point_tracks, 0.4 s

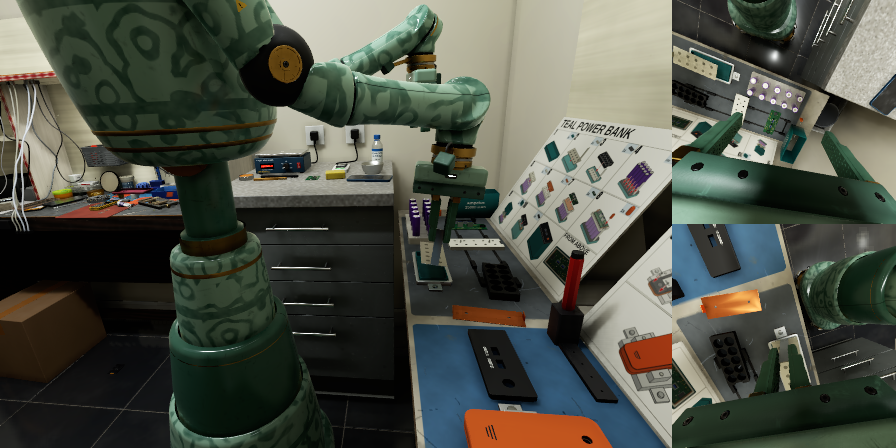R 180 18 613, -6 95 32, -98 -12 17, 13. L 203 -243 859, 6 94 33, -1 -33 94, 110. Base. Camera 338, -6 -94 -33
0: (449.8, 164.4, 0.575)
1: (448.3, 234.5, 0.610)
2: (428.8, 232.1, 0.616)
10: (419.4, 70.2, 0.819)
11: (412.6, 121.9, 0.920)
12: (424.9, 125.5, 0.798)
base: (0.000, 0.000, 0.000)

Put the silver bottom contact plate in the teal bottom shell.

0: (447.7, 173.0, 0.599)
1: (444.3, 239.6, 0.635)
2: (429.0, 238.0, 0.638)
10: (419.5, 70.2, 0.819)
11: (412.7, 121.9, 0.920)
12: (425.0, 125.5, 0.797)
